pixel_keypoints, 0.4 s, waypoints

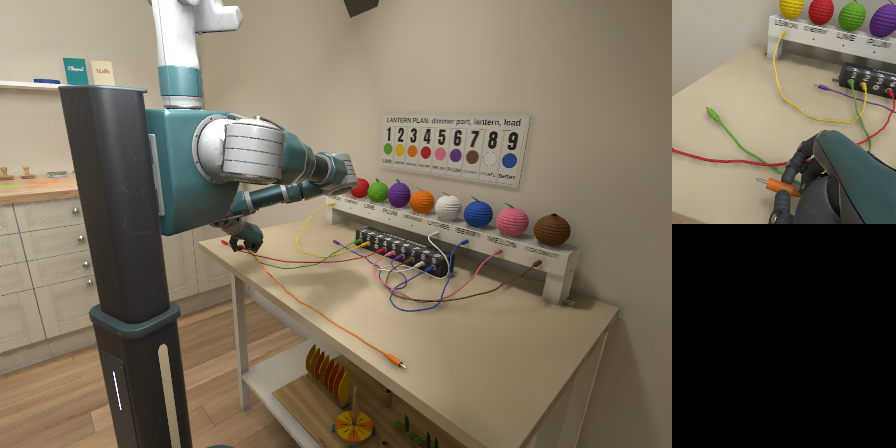R -287 83 1096, -30 75 60, 79 -16 59, 0, tips 18 36 106, 19 57 107, 7 44 63, -10 42 56, -22 42 51. Base. Camera 442, 2 -96 -29

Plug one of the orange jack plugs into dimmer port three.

R430487500425530509429529502t501504498i501496498m500501500r500500500l500500500 B500500500
